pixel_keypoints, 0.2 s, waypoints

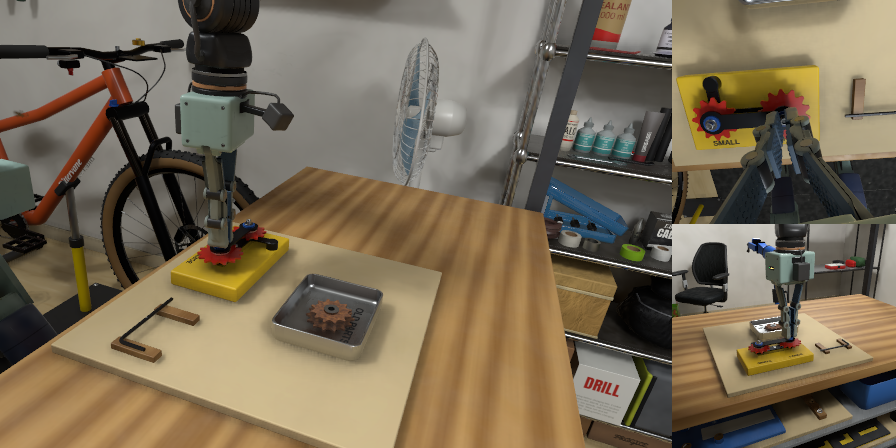R -155 9 639, -9 91 40, -14 39 -91, 6. Base. Camera 372, 10 -91 -41

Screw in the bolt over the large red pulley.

R384379501387504497382513505 B500500500
